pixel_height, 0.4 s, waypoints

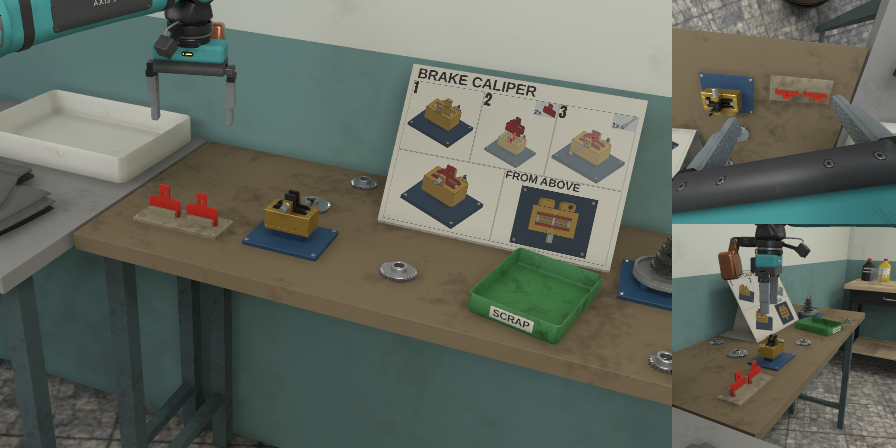R -210 469 1263, 0 100 0, -100 0 5, 110. Camera 699, 2 46 89, 100 -5 0

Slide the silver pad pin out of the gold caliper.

R199120221505503500478
